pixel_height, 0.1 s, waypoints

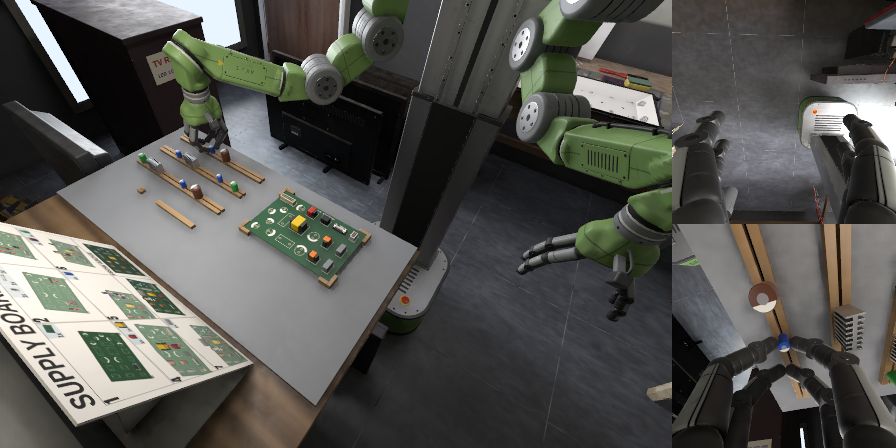R -330 535 736, -11 99 13, -76 0 -65, 12, tips 19 -14 146, 18 14 146, -18 8 147, -18 -6 147. L 437 461 273, 0 100 0, -82 0 57, 126, tips 18 74 147, 18 -74 147, -18 -74 147, -18 74 147. Base. Camera 579, 4 76 65, 100 -5 0

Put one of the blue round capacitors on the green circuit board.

R208142043500500500488t500508497i500489496m500489494r500511494 L568282117500500500500 B500501500
